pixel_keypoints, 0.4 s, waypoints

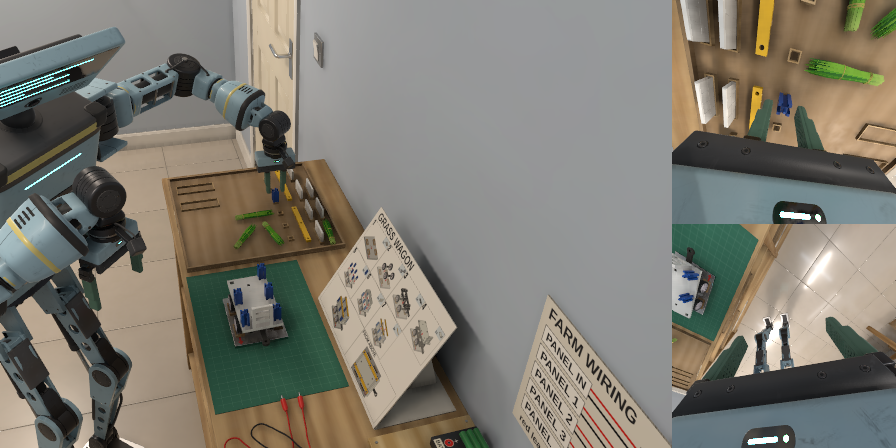R -412 113 1321, -4 81 59, -42 52 -74, 110. L -181 -108 2102, -4 81 59, -95 14 -26, 32. Base. Camera 1220, 5 -81 -59

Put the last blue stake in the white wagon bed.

R272512500303559500258619500 L439401505430453505447450505 B500500500
